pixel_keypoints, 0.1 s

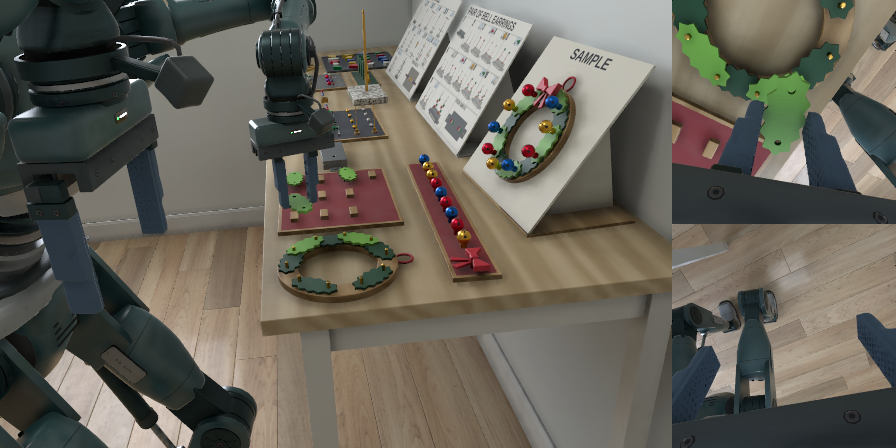R -164 22 459, 7 90 43, -11 44 -89, 110. L -56 -41 892, 6 90 44, -93 21 -29, 33. Base. Camera 1253, -7 -90 -43

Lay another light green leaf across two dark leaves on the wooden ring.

R248312500319488500246612501 L449363450443491452472480452 B500500500
